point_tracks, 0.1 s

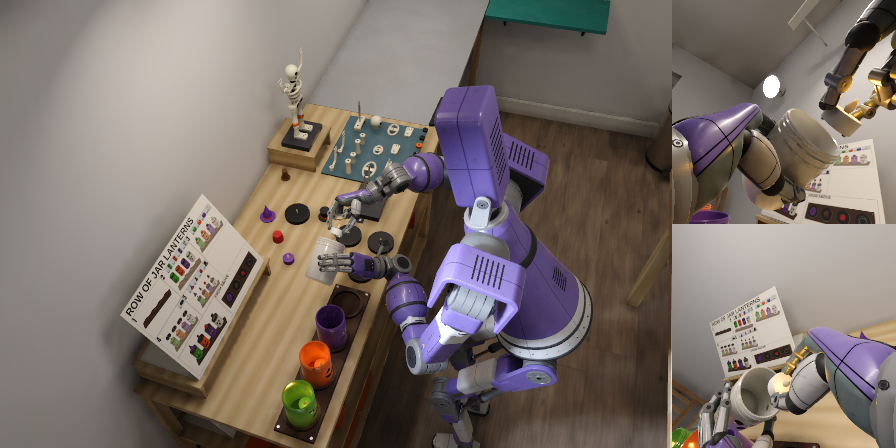R 5 11 1681, -37 92 -13, -90 -31 31, 17, tips 15 25 124, 14 69 125, 7 45 63, -11 43 56. L -28 108 1656, -99 6 15, 16 21 96, 78, tips 16 -2 125, 21 -97 127, 4 -92 125, -12 -92 122. Base. Camera 1552, -6 -64 -77
0: (352.0, 188.8, 1.696)
1: (342.7, 228.9, 1.675)
2: (331.1, 224.8, 1.687)
3: (0.015, 0.025, 0.124)
4: (0.014, 0.069, 0.125)
5: (0.007, 0.045, 0.063)
6: (-0.011, 0.043, 0.056)
10: (367.1, 258.9, 1.637)
11: (328.0, 263.6, 1.703)
12: (321.9, 258.4, 1.608)
13: (0.016, -0.002, 0.125)
14: (0.021, -0.097, 0.127)
15: (0.004, -0.092, 0.125)
16: (-0.012, -0.092, 0.122)
base: (0.000, 0.000, 0.000)

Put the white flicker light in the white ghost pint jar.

0: (349.8, 194.0, 1.692)
1: (338.5, 233.6, 1.674)
2: (331.5, 231.2, 1.681)
3: (0.017, 0.053, 0.115)
4: (0.019, 0.041, 0.115)
6: (-0.010, 0.043, 0.056)
10: (367.2, 258.9, 1.637)
11: (327.6, 263.2, 1.695)
12: (322.4, 258.7, 1.615)
13: (0.016, -0.022, 0.125)
14: (0.021, -0.093, 0.128)
15: (0.004, -0.087, 0.125)
16: (-0.012, -0.091, 0.122)
